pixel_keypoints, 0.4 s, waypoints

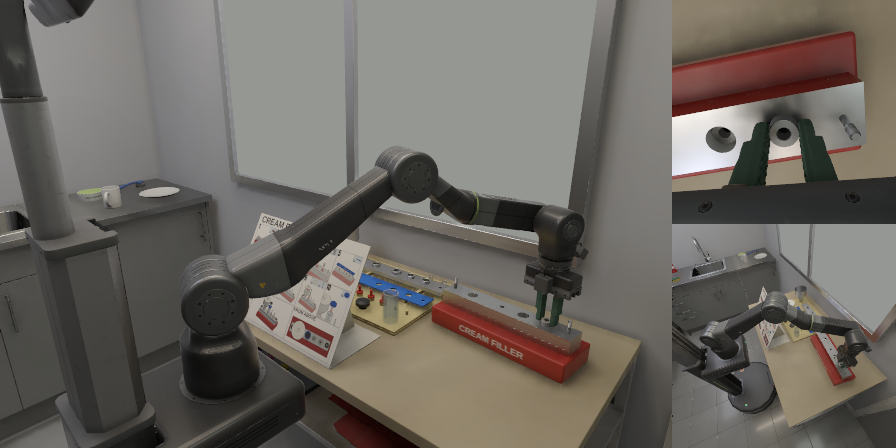R 487 215 1070, 2 95 32, 55 25 -79, 24. Base. Camera 665, -2 -95 -32

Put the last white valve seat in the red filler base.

R714568502704637493711642511 B500500500
